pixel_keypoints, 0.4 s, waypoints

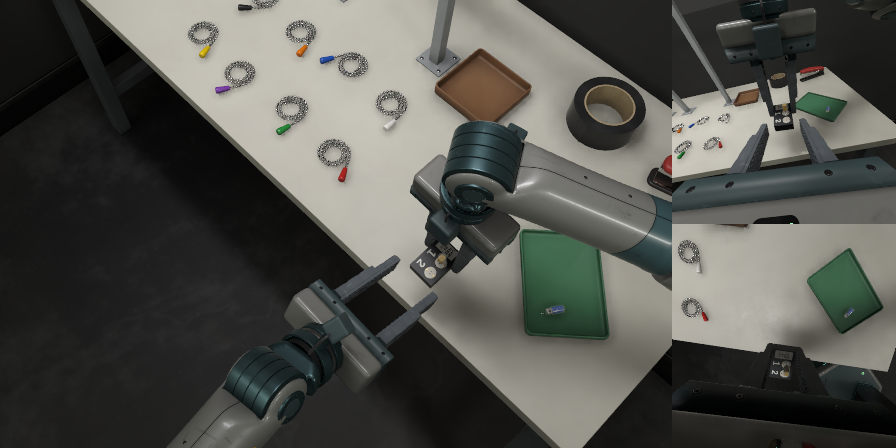R 150 36 986, 0 38 93, 68 68 -28, 39. L 94 79 952, 66 -38 65, 68 68 -28, 58. Camera 1019, -1 -46 -89

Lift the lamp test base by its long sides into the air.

R624486501605529495615545506 L534632534609599531569540530
